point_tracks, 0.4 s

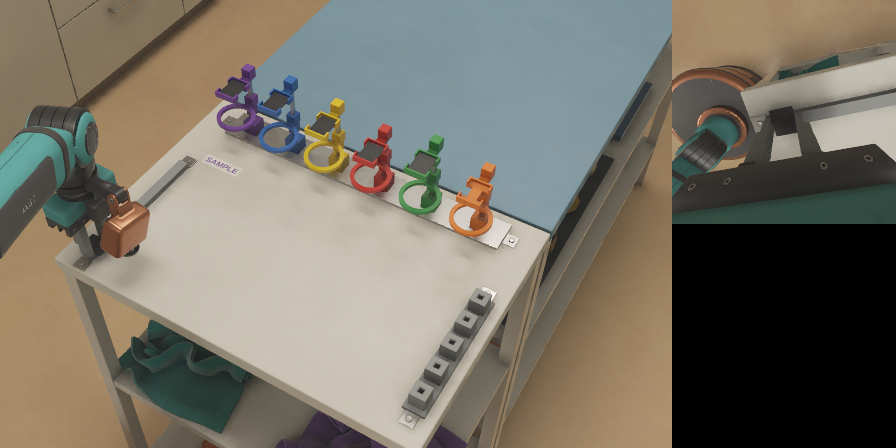R -384 26 1414, 1 67 74, 52 -64 57, 30. Camera 1089, -1 -67 -74
0: (77.0, 186.7, 1.325)
1: (83.1, 249.7, 1.400)
2: (104.5, 229.2, 1.429)

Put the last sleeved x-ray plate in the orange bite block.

0: (82.6, 180.1, 1.316)
1: (89.1, 243.4, 1.392)
2: (108.9, 223.9, 1.419)
